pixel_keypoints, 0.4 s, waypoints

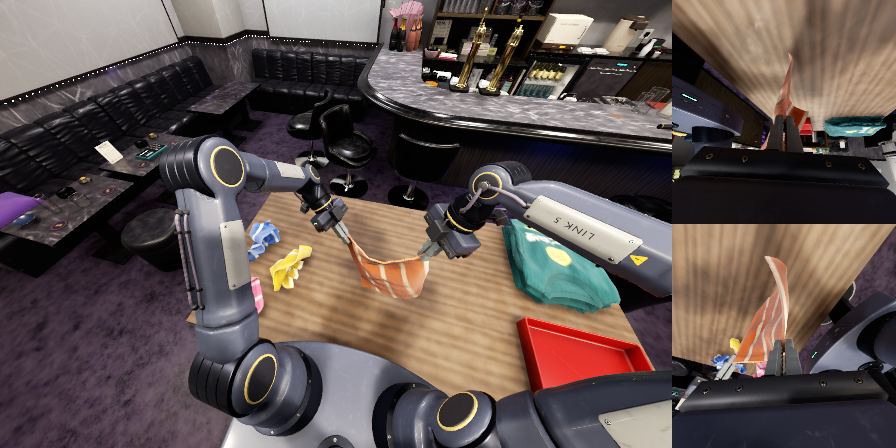R 212 73 535, -26 63 73, 23 78 -59, 3. L 34 46 703, 55 78 30, 59 -62 52, 3. Base. Camera 819, 0 -65 -76

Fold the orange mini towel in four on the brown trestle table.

R618513517583546523585562514 L489463480509510490506514497 B500501500
